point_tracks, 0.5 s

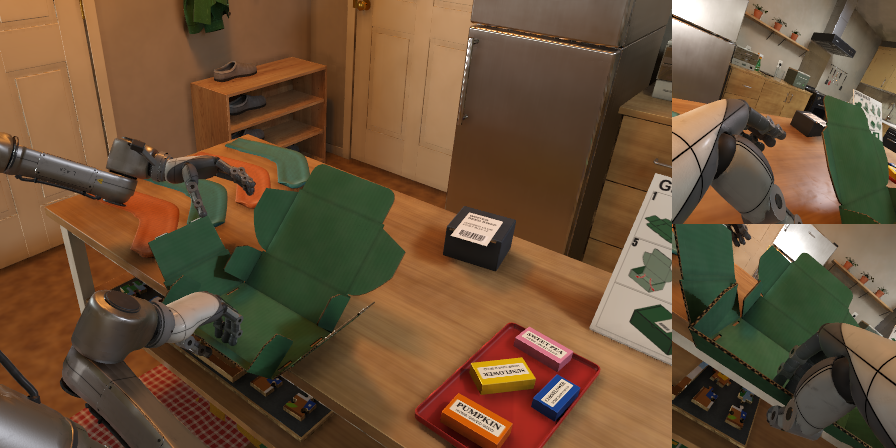R -205 197 994, 20 68 70, 62 -65 45, 20, tips 16 32 134, 25 68 135, 7 68 135, -11 70 131. L -231 -56 1242, 63 72 -29, -76 48 -44, 103, tips 9 8 133, 25 -111 135, 6 -110 135, -11 -111 132. Base. Camera 700, 3 -86 -50
0: (185.3, 298.2, 0.909)
1: (204.2, 349.3, 0.985)
2: (220.9, 331.9, 1.003)
3: (0.016, 0.032, 0.134)
4: (0.025, 0.068, 0.135)
5: (0.007, 0.068, 0.135)
6: (-0.011, 0.070, 0.131)
10: (193.2, 157.0, 1.277)
11: (200.0, 210.1, 1.215)
12: (249.0, 183.3, 1.269)
13: (0.009, 0.008, 0.133)
14: (0.025, -0.111, 0.135)
15: (0.006, -0.110, 0.135)
16: (-0.011, -0.111, 0.132)
base: (0.000, 0.000, 0.000)

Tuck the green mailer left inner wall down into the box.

0: (185.5, 298.5, 0.909)
1: (204.2, 349.4, 0.985)
2: (221.0, 331.8, 1.003)
3: (0.016, 0.032, 0.135)
4: (0.025, 0.069, 0.135)
10: (186.3, 177.2, 1.278)
11: (189.1, 219.8, 1.184)
12: (239.7, 206.9, 1.264)
13: (0.009, 0.009, 0.134)
14: (0.025, -0.111, 0.136)
15: (0.006, -0.111, 0.135)
